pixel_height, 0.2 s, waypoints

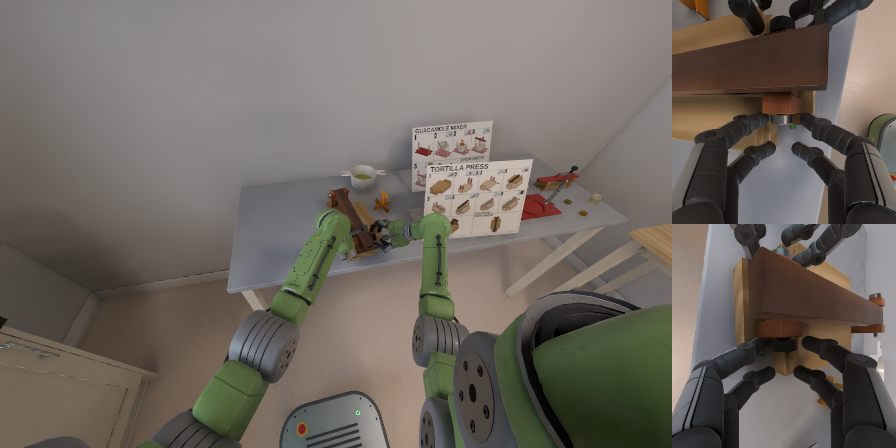R 159 661 544, -50 73 47, -25 -64 73, 36, tips 18 -25 146, 18 27 146, -18 18 145, -18 -18 145. L 38 664 499, 19 90 40, 31 33 -89, 32, tips 19 24 146, 18 -24 146, -18 -17 145, -18 17 145. Base. Camera 730, 0 74 68, 100 0 0

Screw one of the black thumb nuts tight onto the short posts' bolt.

R377235068528501509499t500500500i500498500m500506502r500494502 L345245067474501491499t499499500i500501500m500495501r500505501 B500500500
